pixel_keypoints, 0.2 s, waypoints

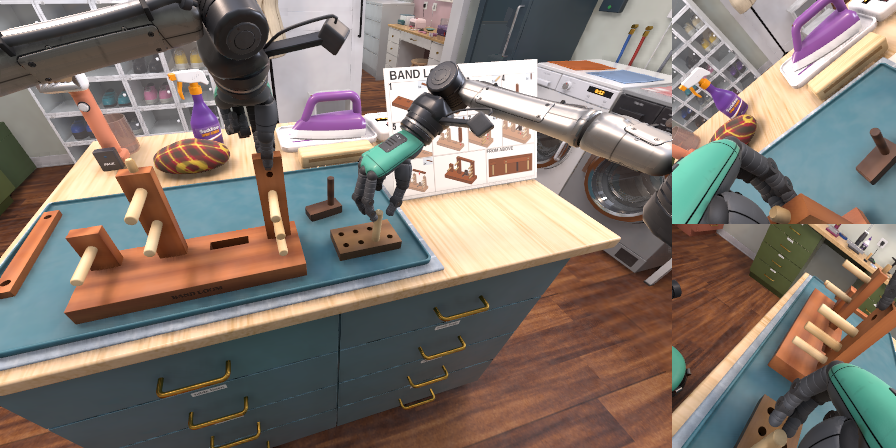R 80 -24 527, -2 82 57, -94 17 -28, 20, tips 15 28 124, 24 63 125, 6 62 125, -10 40 66, -22 39 60. L -108 -106 460, 0 76 65, 26 62 -73, 13, tips 14 -31 124, 22 -59 125, 6 -59 125, -10 -43 56, -22 -42 51. Base. Head -4 33. Camera 416, 1 -76 -65

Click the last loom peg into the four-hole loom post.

R550387511550481507535485512t500505500i500495500m500495500r500500500l500500500 L417272501432402511430393490t507458479i498525487m499520489r500500500l501501501 B500500500
